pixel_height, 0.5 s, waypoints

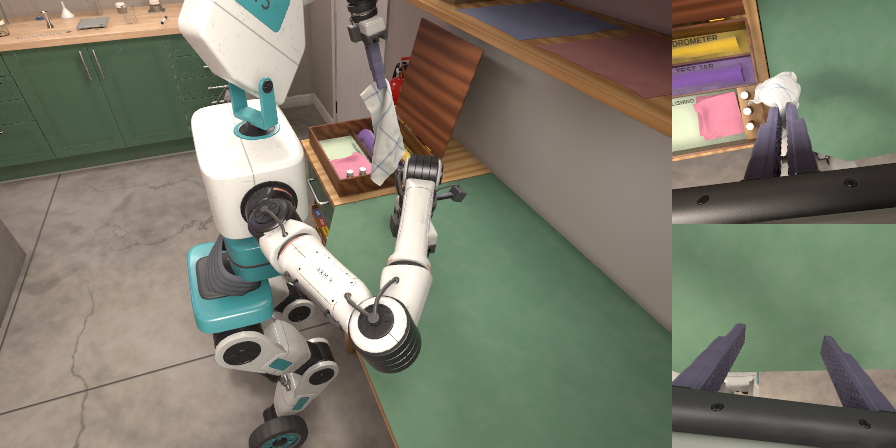R 147 660 596, 0 100 0, 14 0 -99, 90. L 112 421 1053, 28 96 -2, 29 -10 -95, 7. Base. Camera 812, -1 66 75, 100 1 0

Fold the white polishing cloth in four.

R406271152 L399105372489504496498 B500500500
